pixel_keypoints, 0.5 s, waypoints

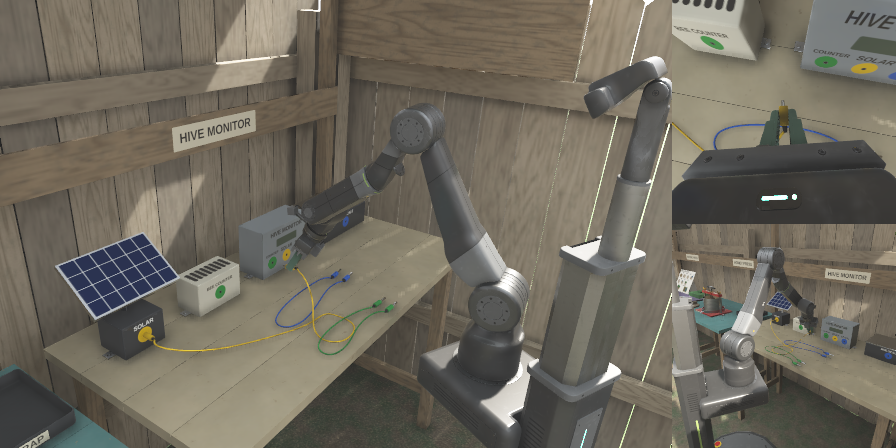R -128 118 1565, -51 72 48, 31 -37 88, 12. Base. Camera 841, 4 -92 -40

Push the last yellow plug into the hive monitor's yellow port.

R482505572463545582467540573 B500500500
